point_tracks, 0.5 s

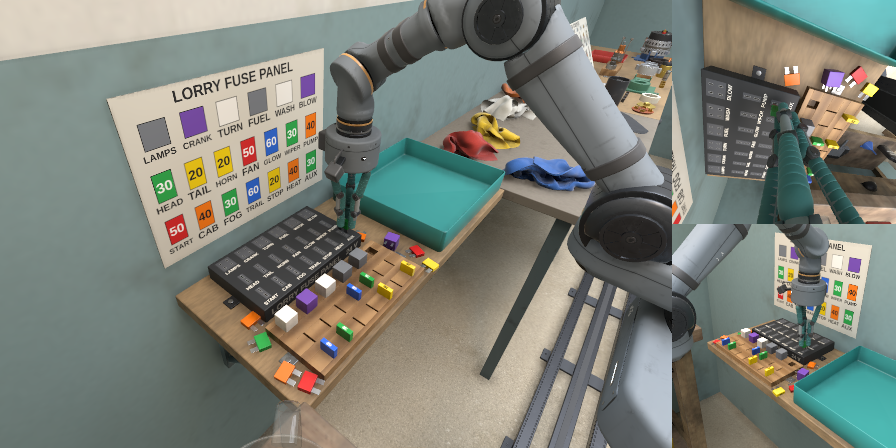R 23 -8 780, -4 79 61, 94 -18 30, 11. Base. Camera 542, 3 -79 -61
0: (349.7, 168.6, 0.707)
1: (339.1, 220.3, 0.775)
2: (352.7, 217.8, 0.784)
base: (0.000, 0.000, 0.000)

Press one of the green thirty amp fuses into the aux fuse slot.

0: (349.2, 171.7, 0.710)
1: (339.5, 222.7, 0.779)
2: (351.1, 220.5, 0.787)
